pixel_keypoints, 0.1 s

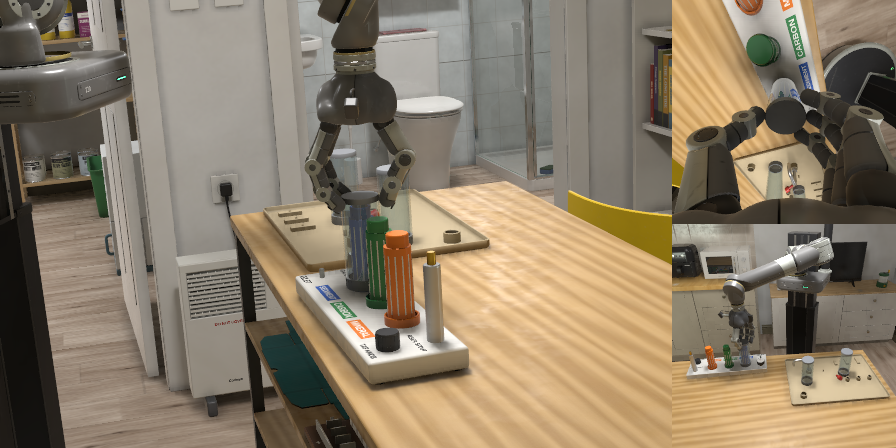R 36 -44 1610, 5 97 25, -99 1 15, 56, tips 0 -38 176, 30 29 177, 0 41 179, -30 27 176. Base. Camera 534, -7 -97 -25

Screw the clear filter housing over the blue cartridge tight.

R520328500555451499494452501t500493500i500512501m500505500r500514501 B500500500
